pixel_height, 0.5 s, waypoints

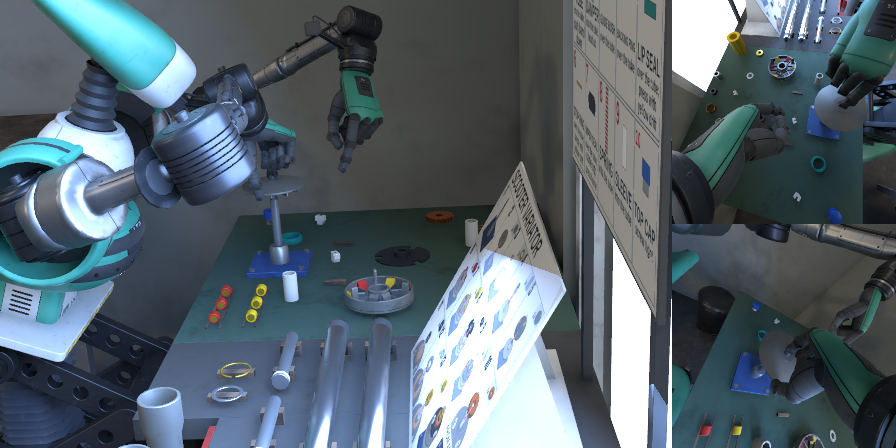R -149 473 1617, 2 100 7, 34 -7 94, 23, tips 15 22 124, 15 76 125, 6 45 63, -10 42 56, -22 41 51. L -39 450 1738, -50 86 10, -44 -35 83, 0, tips 33 -78 95, 28 -110 121, 6 -40 64, -10 -38 59, -22 -38 55. Base. Camera 626, -2 32 95, 100 7 0

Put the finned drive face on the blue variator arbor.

R264185153500500500485t501519495i502481496m500500500r500500501l500500500 L320151176526440547500t500500500i500500500m500500500r500500500l500500500 B500500500
